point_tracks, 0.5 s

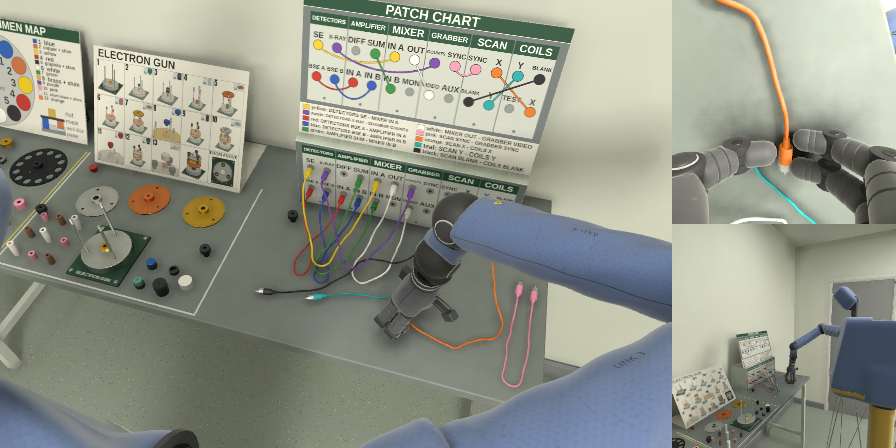R 144 197 1139, -11 54 83, -77 49 -42, 14, tips 0 -19 158, 15 18 159, -15 17 160. Base. Camera 1843, 0 -66 -75
0: (417.2, 291.9, 1.039)
1: (409.3, 312.5, 1.146)
2: (397.9, 321.6, 1.132)
3: (0.000, -0.019, 0.158)
4: (0.015, 0.018, 0.159)
5: (-0.015, 0.017, 0.160)
base: (0.000, 0.000, 0.000)

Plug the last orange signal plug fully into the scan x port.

0: (417.1, 292.1, 1.038)
1: (407.3, 314.1, 1.143)
2: (399.6, 320.1, 1.133)
3: (0.000, -0.013, 0.159)
4: (0.015, 0.011, 0.160)
5: (-0.015, 0.011, 0.160)
